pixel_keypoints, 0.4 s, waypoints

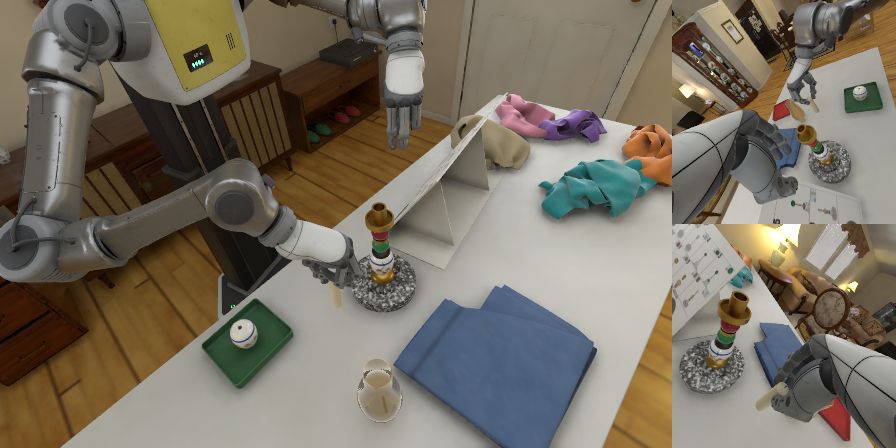R -4 95 613, 13 70 71, 98 1 -19, 13, tips 16 34 134, 26 63 136, 7 64 135, -11 47 60. L 122 -176 684, 13 70 70, 7 -71 70, 34, tips 15 -26 134, 26 -76 135, 6 -76 135, -11 -44 71. Camera 1492, -12 -70 -70

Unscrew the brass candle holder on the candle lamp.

R470595533477649526487651530t501511497i499495498m500496498r500499500 L555296476559373480551399479t500502501i500499500m500499500r500500500
